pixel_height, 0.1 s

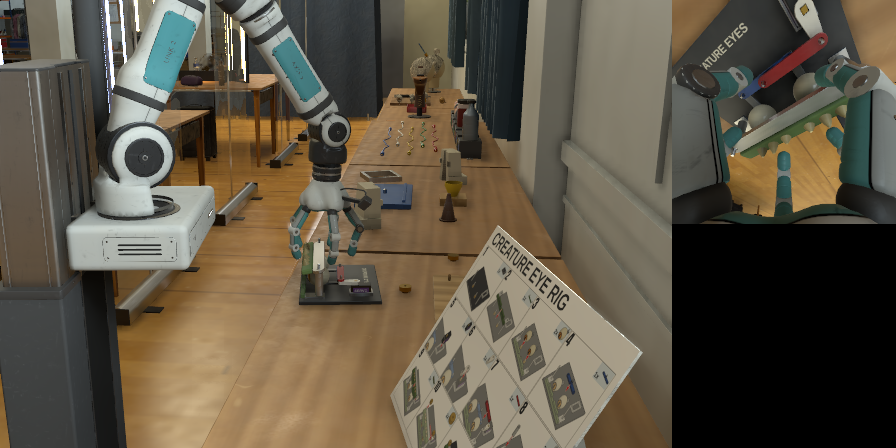R -30 466 1503, -6 100 1, -100 -6 -2, 106, tips 0 -61 146, 58 -19 147, 36 50 147, -36 50 147, -58 -19 147. Base. Camera 551, 0 26 96, 100 0 0

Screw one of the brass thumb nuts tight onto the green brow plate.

R324239103502500495495t500503500i497501500m498497500r502497500l503501500 B500500500
